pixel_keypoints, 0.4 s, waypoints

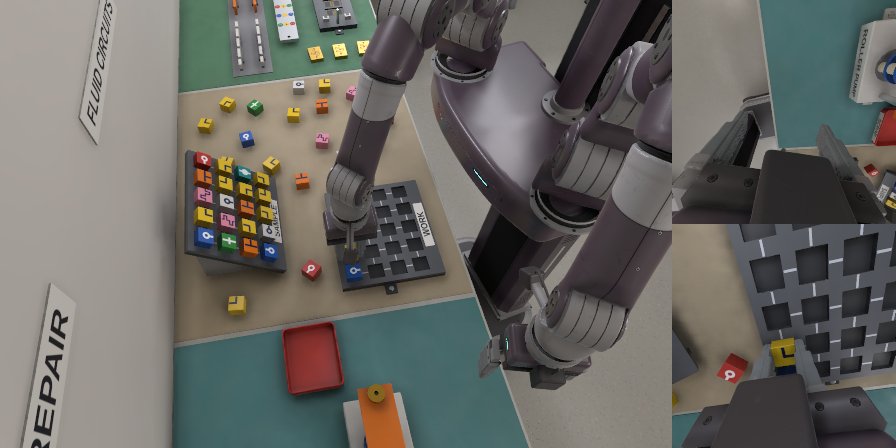R 28 54 960, 2 54 84, 99 -15 7, 29. L 270 213 690, 2 53 85, -100 -7 7, 94. Base. Camera 868, -2 -54 -84

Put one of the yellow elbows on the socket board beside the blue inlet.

R513491503497543502527535503 L711676500 B500500500
